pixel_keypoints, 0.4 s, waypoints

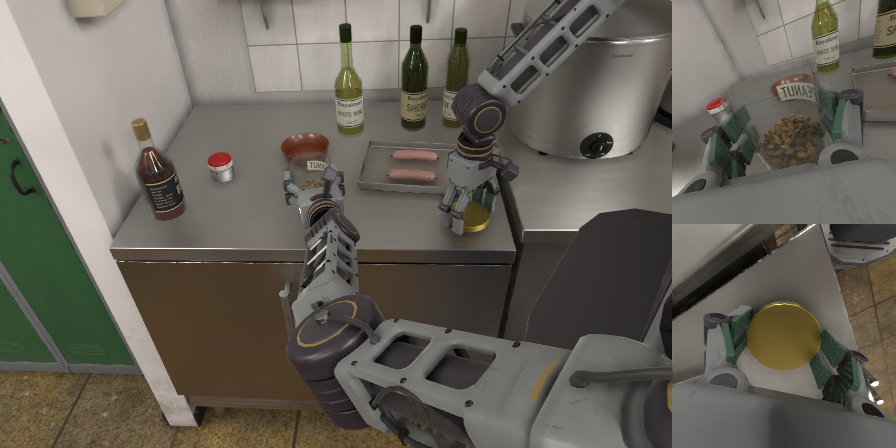R 266 -21 1061, 8 77 63, -76 45 -46, 84. L -52 -93 1115, -19 -51 84, 98 -17 12, 83. Camera 703, -7 -77 -64

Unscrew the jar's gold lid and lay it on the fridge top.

R635417508642478502617504513 L481480510490435508454444511
